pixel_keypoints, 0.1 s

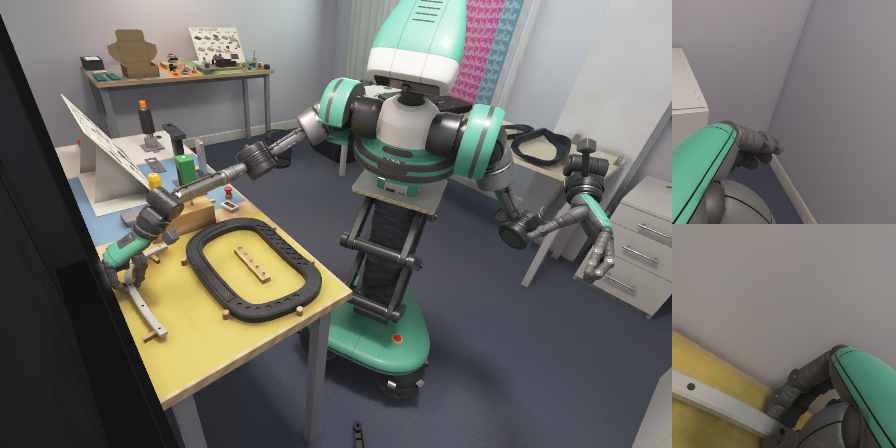R -493 146 831, -15 84 52, -79 22 -57, 11, tips 15 31 124, 24 56 125, 6 58 124, -10 40 63, -21 39 56. L 422 54 657, -76 65 0, -46 -54 71, 96, tips 15 12 123, 21 -106 124, 4 -106 125, -13 -107 122, -28 -104 102. Base. Camera 656, 8 -82 -56

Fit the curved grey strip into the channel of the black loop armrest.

R288514492301575489291579496t502518494i497488496m500492497r500500497l501500498 L769480500 B500500500
